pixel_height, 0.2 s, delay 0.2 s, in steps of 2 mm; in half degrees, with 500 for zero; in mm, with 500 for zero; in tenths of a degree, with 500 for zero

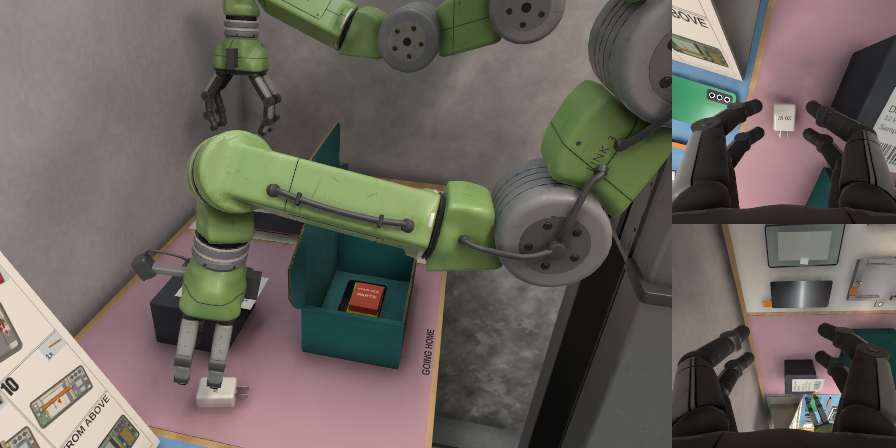R -164 324 933, -3 99 -13, 98 0 -22, 76, tips 18 -46 146, 18 46 147, -18 46 147, -18 -46 147. L -148 467 481, -20 98 -1, -4 0 100, 48, tips 18 32 147, 18 -32 147, -18 -32 147, -18 32 146. Base. Camera 1342, 1 50 87, 100 -3 0

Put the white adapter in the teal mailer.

R240123508500500500479t500508500i500491500m500491500r500509500 L203371425501499498501t500500500i500500500m500500500r500500500 B500500500
